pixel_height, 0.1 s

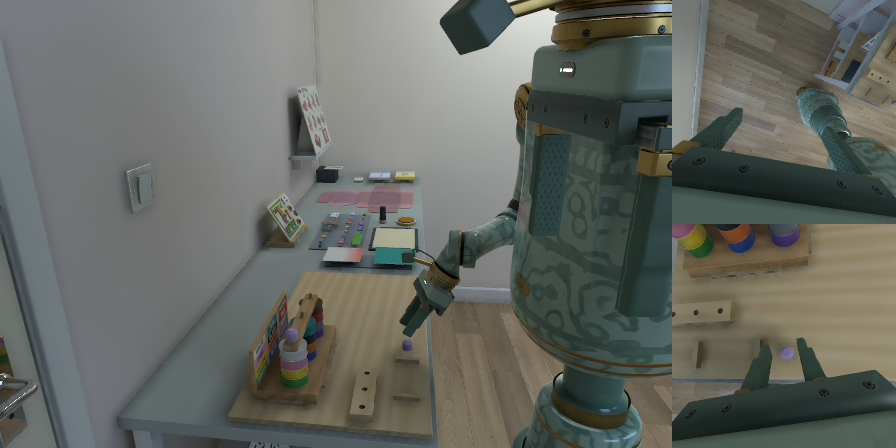R 144 540 912, -53 85 -1, -2 0 100, 36. L 152 110 274, 0 100 0, 1 0 100, 110. Base. Camera 611, -1 31 95, 100 3 0

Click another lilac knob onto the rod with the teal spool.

R406328060500500500495 L583248500
